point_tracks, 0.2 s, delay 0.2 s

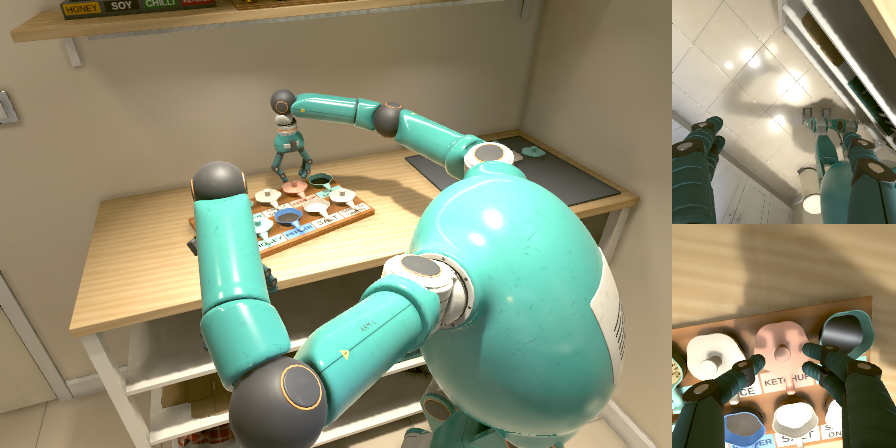R -130 -150 1383, 6 80 60, 89 -31 32, 40, tips 0 -29 145, 12 28 147, -12 28 147. L -148 146 732, 3 83 56, 49 -50 72, 126, tips 0 75 145, 12 -74 147, -12 -74 147. Base. Camera 1578, -4 -83 -56
0: (287.7, 138.9, 1.311)
1: (283.6, 177.0, 1.374)
2: (301.6, 171.6, 1.393)
3: (0.000, -0.029, 0.145)
4: (0.012, 0.028, 0.147)
5: (-0.012, 0.028, 0.147)
10: (232.3, 254.4, 0.665)
11: (270.6, 286.0, 0.784)
12: (213.3, 343.6, 0.679)
13: (0.000, 0.075, 0.145)
14: (0.012, -0.074, 0.147)
15: (-0.012, -0.074, 0.147)
base: (0.000, 0.000, 0.000)

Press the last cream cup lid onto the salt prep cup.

0: (318.6, 129.4, 1.323)
1: (312.5, 167.6, 1.386)
2: (331.2, 162.7, 1.404)
3: (0.000, -0.031, 0.145)
4: (0.012, 0.030, 0.147)
5: (-0.012, 0.029, 0.147)
10: (232.5, 254.3, 0.665)
11: (270.8, 285.9, 0.784)
12: (213.5, 343.5, 0.680)
